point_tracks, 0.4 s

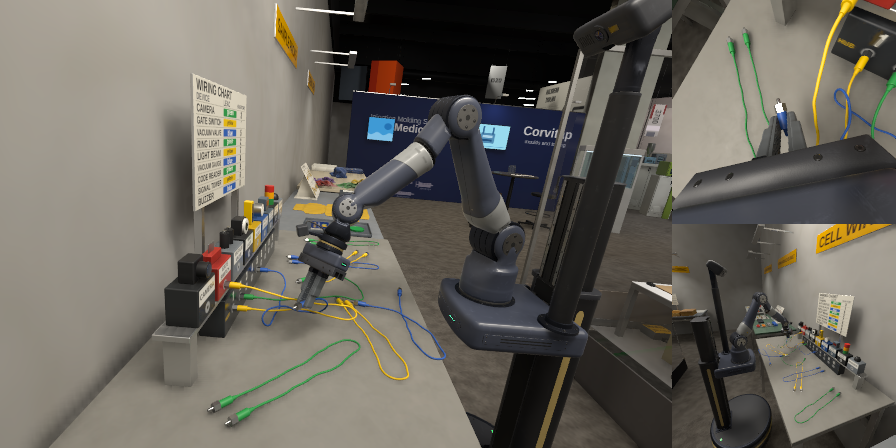R -67 170 747, -41 90 -12, -72 -24 65, 12. Base. Camera 474, 9 -96 -26
0: (327.4, 250.3, 0.762)
1: (309.7, 302.3, 0.737)
2: (300.2, 296.6, 0.758)
base: (0.000, 0.000, 0.000)

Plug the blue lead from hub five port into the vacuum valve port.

0: (313.3, 235.0, 0.790)
1: (286.9, 278.2, 0.794)
2: (286.2, 274.7, 0.813)
